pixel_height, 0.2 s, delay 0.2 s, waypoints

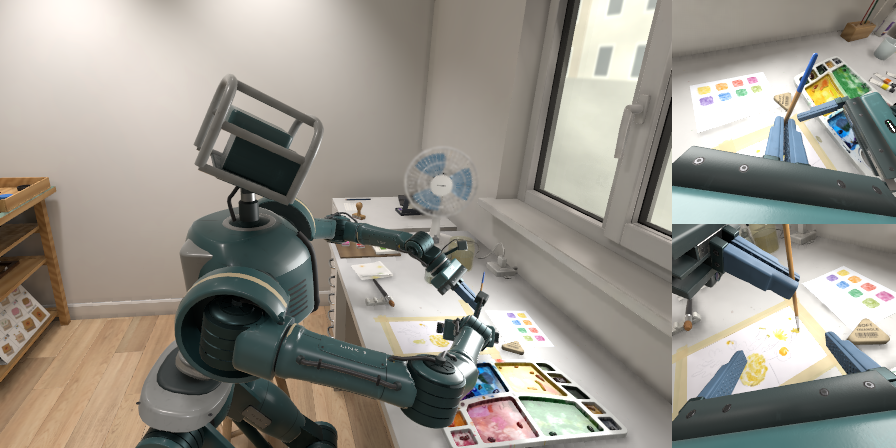R 341 633 950, 22 53 82, 97 0 -26, 110. L 376 579 1000, 68 59 -44, -54 0 -84, 4. Base. Camera 675, 1 34 94, 100 -2 0

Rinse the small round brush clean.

R464331041500500500500 L476299105500500500496 B500500500
